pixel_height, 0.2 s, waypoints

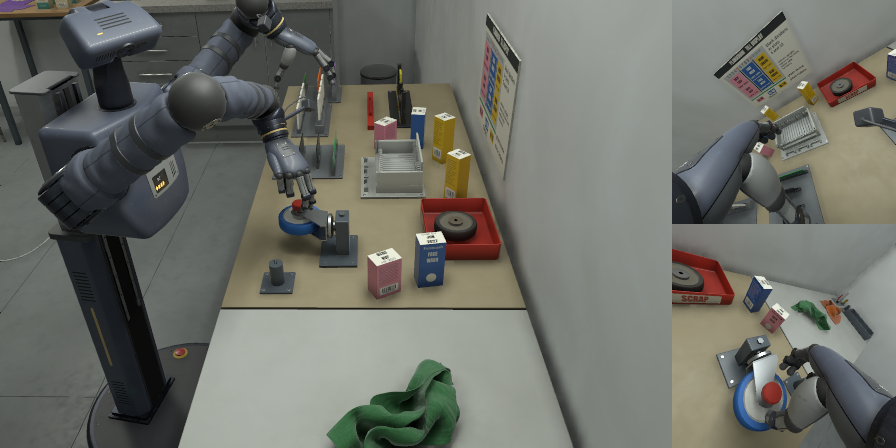R -107 669 1126, 0 100 0, 52 0 -85, 62, tips 15 8 125, 24 85 125, 6 85 126, -10 40 66, -22 39 59. L -93 497 1376, 0 100 -1, -99 0 -16, 96, tips 15 19 119, 21 -113 120, 4 -113 122, -13 -113 118, -28 -110 98. Base. Camera 801, -2 55 84, 100 3 0

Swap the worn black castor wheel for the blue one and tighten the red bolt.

R293193158500500500515t500490500i500511500m500511500r500500500l500500500 L303083304t500500501i500500500m500501500r500500500l500500500 B500500500
